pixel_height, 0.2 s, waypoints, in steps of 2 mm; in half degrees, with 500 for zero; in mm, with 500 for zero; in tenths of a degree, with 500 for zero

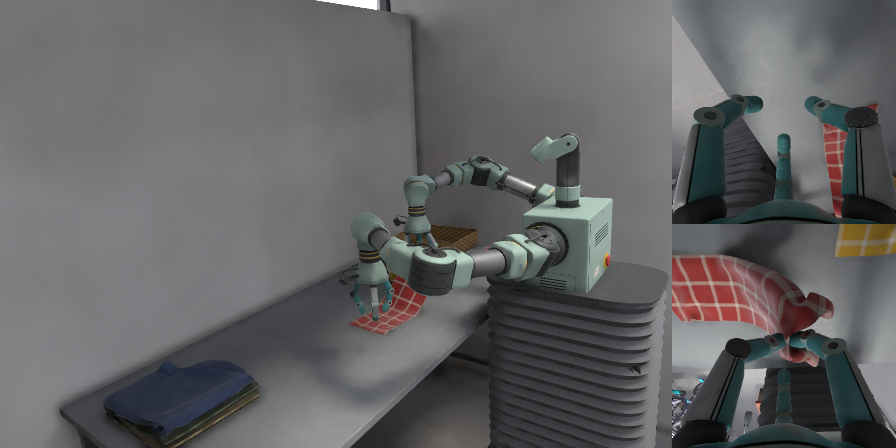R 247 537 1640, 0 100 -1, 96 1 27, 35, tips 0 -5 144, 9 9 146, -50 29 147. L 59 563 1264, 0 100 1, -88 0 48, 55, tips 0 35 147, 31 -18 146, -31 -18 146. Base. Camera 1492, -2 24 97, 100 8 0

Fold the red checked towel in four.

R421248492500502500486t500507496i489491493m500500500 L373310465500499500499t500500500i500500500m500500500 B500500500
